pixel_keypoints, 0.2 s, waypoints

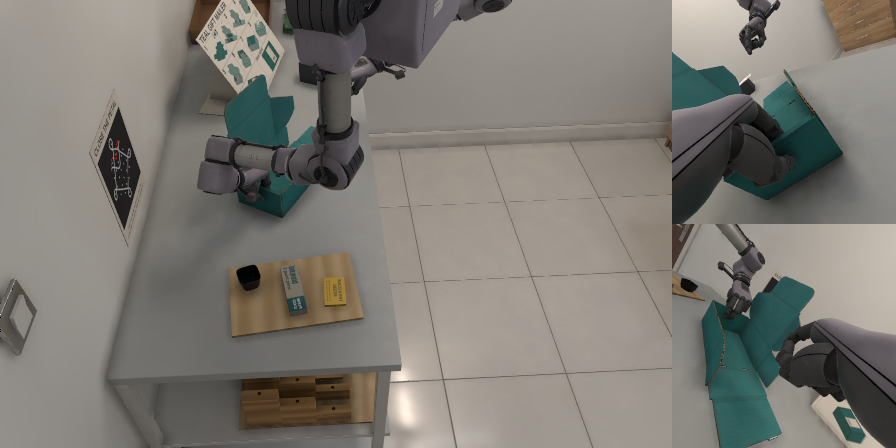R 14 -355 1692, -44 77 46, -78 -8 -62, 0, tips 33 78 94, 26 110 121, 5 40 64, -11 38 59, -27 37 54. L -194 -76 1536, 11 54 84, -46 77 -44, 2, tips 14 -38 123, 21 -55 126, 5 -56 125, -12 -43 55, -28 -40 51. Base. Camera 1110, -2 -69 -72

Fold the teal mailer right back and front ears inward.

R522261500t501499500i500500500m500500500r500500500l500500500 L417418510426462510429456508t506464480i498524489m500521488r500500500l500501500 B495501508
